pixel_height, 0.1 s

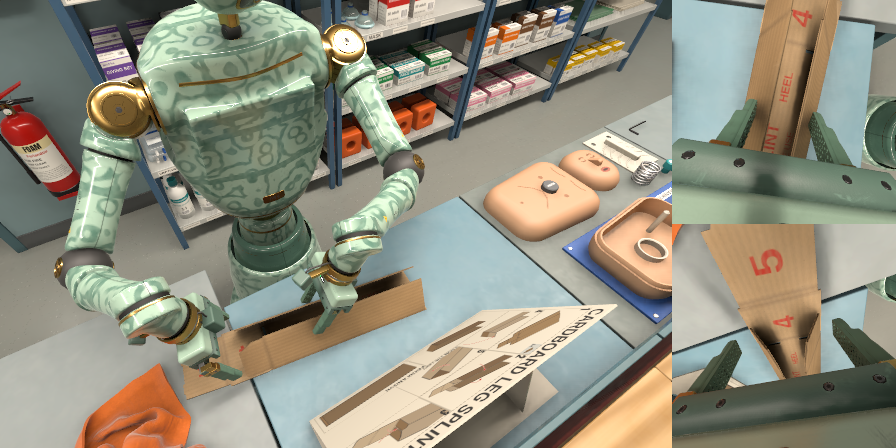R -215 661 282, 31 94 13, -37 -1 93, 110. L -56 662 346, -40 90 -18, -38 1 92, 63. Base. Camera 722, -1 75 66, 100 2 0

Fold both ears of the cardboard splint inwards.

R236347034500500500500 L313312058496500509505 B500500500
